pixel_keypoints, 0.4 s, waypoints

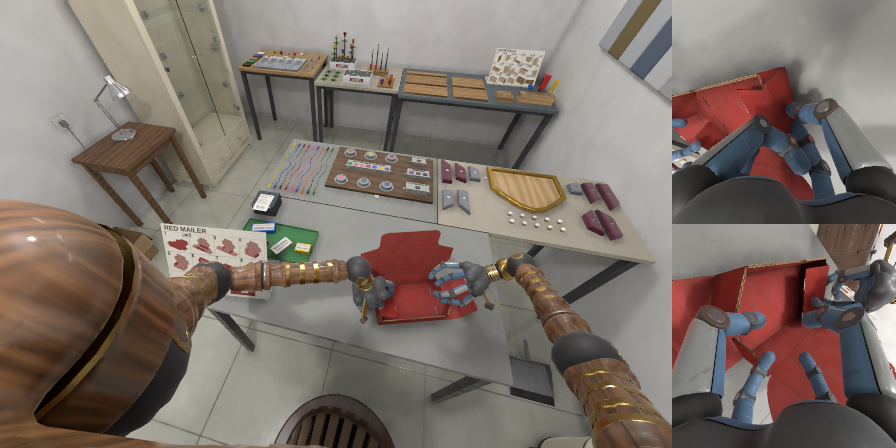R 394 246 997, -81 38 44, -42 -91 1, 76, tips 0 -48 179, 48 0 178, 0 48 179, -37 3 175. L 158 308 1003, 33 60 73, -80 59 -13, 51, tips 0 18 179, -26 0 113, 3 -52 177, -28 0 179. Base. Camera 1030, 0 -64 -76

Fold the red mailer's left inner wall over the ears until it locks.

R631582506605615504593576504t500497501i501500500m500501500r464492506 L533598501534623502546609500t500501501i500500500m500501500r503498499 B500500500
